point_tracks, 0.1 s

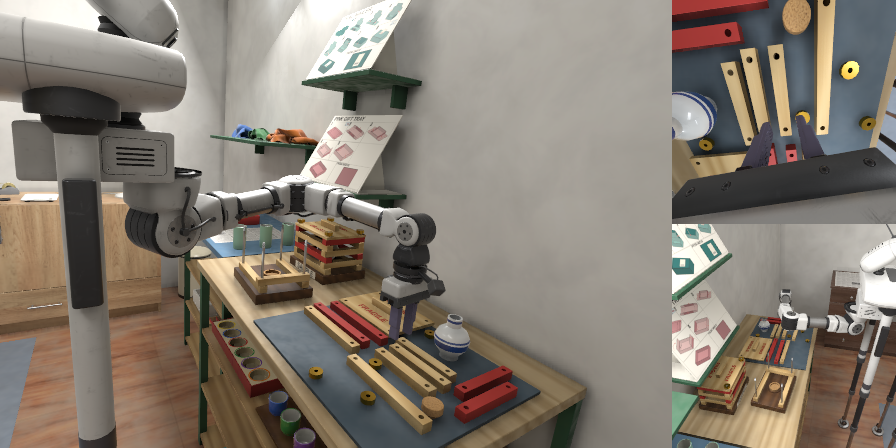R 140 229 807, -9 97 22, -76 7 -64, 34. Base. Camera 490, 9 -97 -21
0: (407.4, 276.9, 0.781)
1: (408.0, 326.2, 0.824)
2: (391.7, 332.6, 0.790)
base: (0.000, 0.000, 0.000)

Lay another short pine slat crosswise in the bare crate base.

0: (419.1, 289.5, 0.758)
1: (420.1, 340.1, 0.800)
2: (401.9, 346.0, 0.769)
